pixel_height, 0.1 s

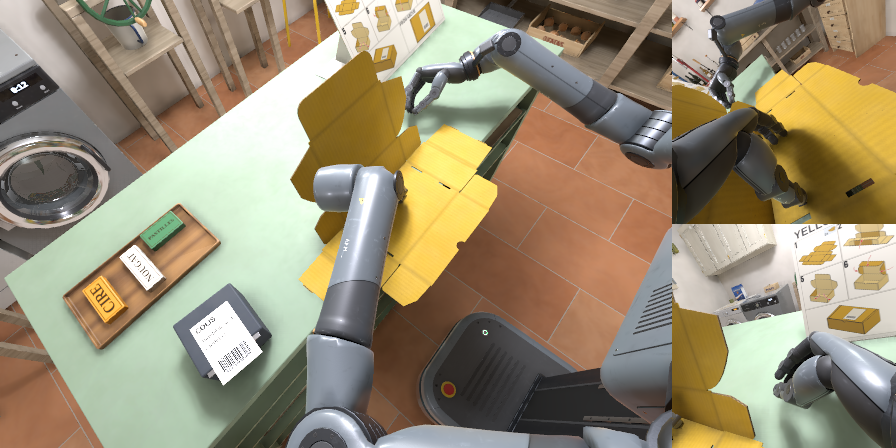R 142 591 646, -55 57 -61, -74 1 67, 4, tips 16 37 124, 24 57 125, 6 57 124, -14 58 121. L 52 628 377, 0 100 1, -65 1 -76, 79, tips 17 2 124, 28 -95 125, 6 -93 124, -17 -95 121. Base. Camera 646, -7 87 48, 100 8 0

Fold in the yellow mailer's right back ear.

R411106053500500500499t500501500i500500500m500500500r500500500 L382213006498500500502t500498500i500500500m500495502r500499500
